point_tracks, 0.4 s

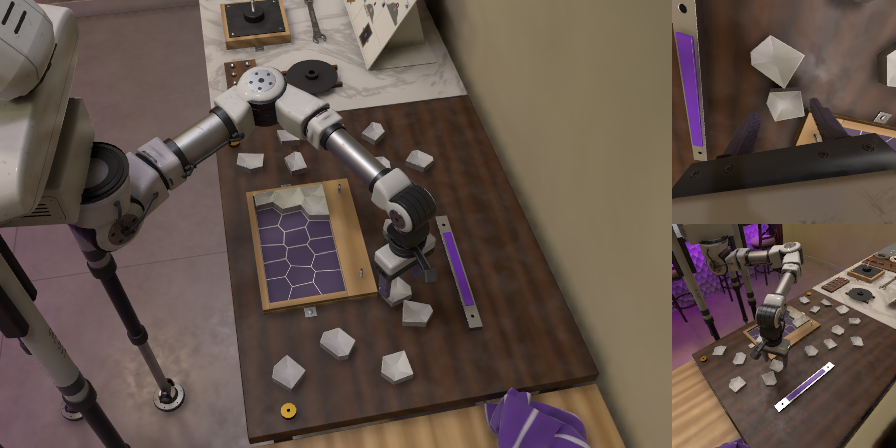R 126 112 1314, -1 62 79, -79 47 -38, 68. Base. Camera 1154, 0 -62 -78
0: (405.0, 243.9, 1.219)
1: (415.9, 269.0, 1.331)
2: (382.2, 291.7, 1.297)
base: (0.000, 0.000, 0.000)

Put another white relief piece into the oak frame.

0: (404.8, 246.5, 1.224)
1: (415.9, 271.5, 1.335)
2: (381.9, 293.7, 1.302)
